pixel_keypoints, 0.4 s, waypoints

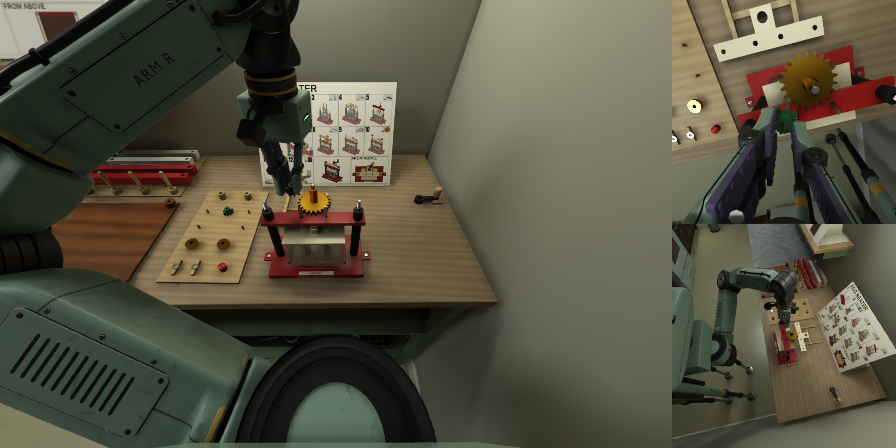R -83 -76 406, -1 66 75, 97 20 -17, 13. Base. Head 0 48. Camera 474, 0 -67 -74

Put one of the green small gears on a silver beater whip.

R447358492454453491464457494 B500500500 E500500
